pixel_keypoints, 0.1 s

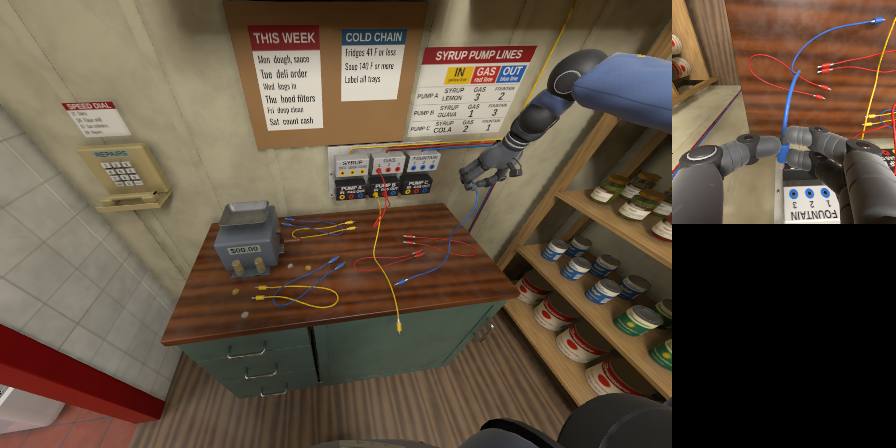R 478 -133 778, -8 50 86, -99 2 -10, 4, tips 0 -15 160, 15 10 161, -15 14 162. Base. Camera 1606, -1 -76 -65

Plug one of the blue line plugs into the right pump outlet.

R642409584626449561622449563t500521486i500485491m500481489 B500500500
